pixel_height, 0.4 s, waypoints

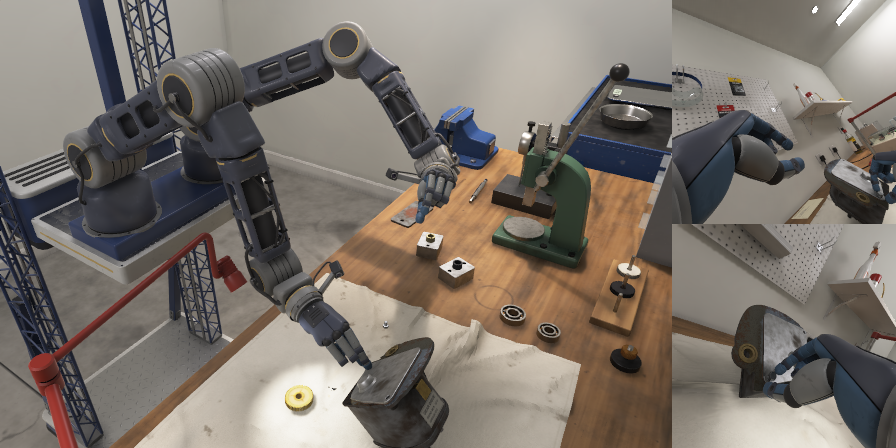R 36 620 579, 61 71 -35, 20 -57 -80, 7, tips 12 25 105, 13 52 105, 5 37 62, -8 34 55. L 144 471 774, -34 41 -84, -15 86 48, 6, tips 13 -26 104, 13 -53 105, 5 -36 62, -8 -34 55. Camera 704, -1 54 84, 100 1 0

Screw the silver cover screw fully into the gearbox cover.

R363360084496495502497t500505500i500501501m501499499r500500500 L422212233500500500501t500499500i500500500m500500500r500500500
